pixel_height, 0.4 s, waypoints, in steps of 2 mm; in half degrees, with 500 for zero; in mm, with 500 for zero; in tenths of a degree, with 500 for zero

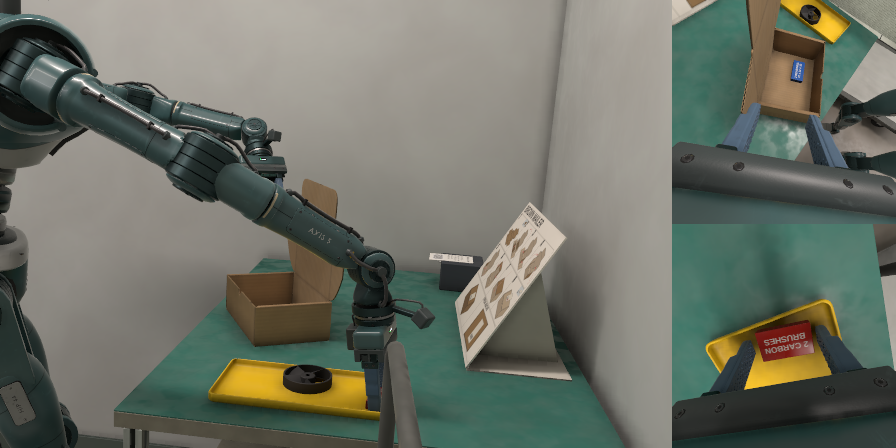R 100 471 1041, 14 99 -3, -27 1 -96, 73. L -143 259 1583, 25 71 -66, -93 -1 -36, 55. Base. Camera 1251, 1 19 98, 100 -6 0

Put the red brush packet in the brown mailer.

R379392390500500500480 L267201496 B500500500
